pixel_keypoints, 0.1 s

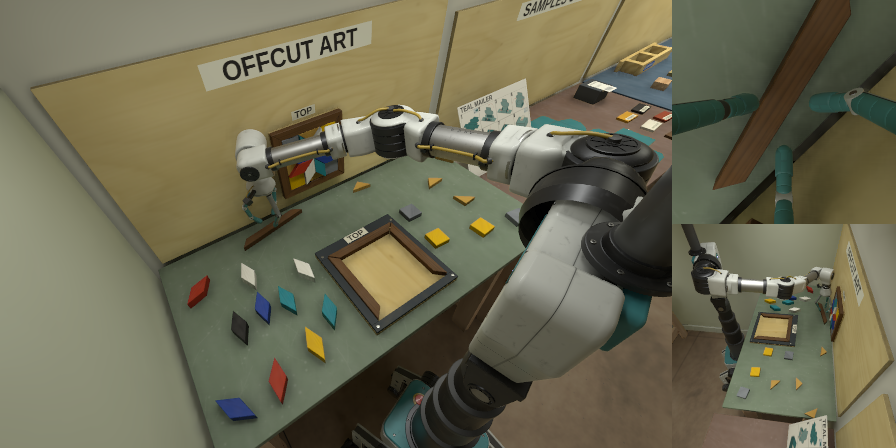R -222 -17 1049, 0 62 78, -70 -56 44, 47, tips 0 -30 199, 26 15 199, -26 15 199. Base. Camera 788, -5 -68 -73

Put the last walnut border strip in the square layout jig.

R428462515439504516429491511t500501500i499500500m500500500 B500500500
